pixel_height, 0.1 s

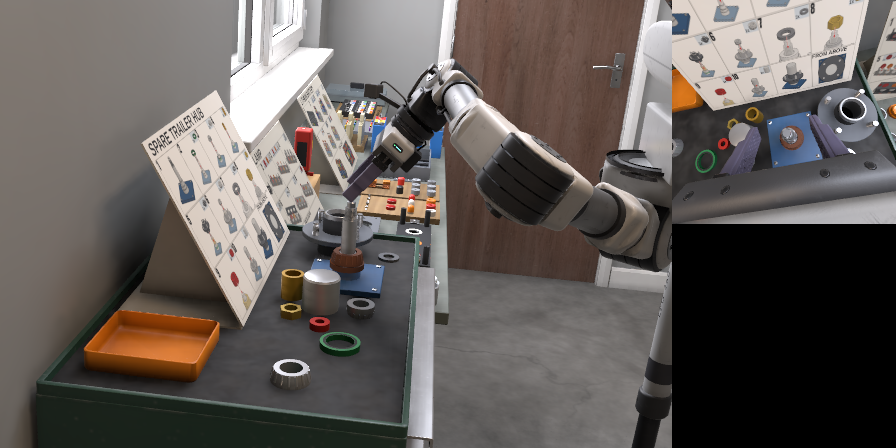R 56 400 1355, -61 79 7, 10 0 99, 68. Base. Camera 567, 2 33 95, 100 -7 0

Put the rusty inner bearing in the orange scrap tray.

R351205133500500500487 B500500500
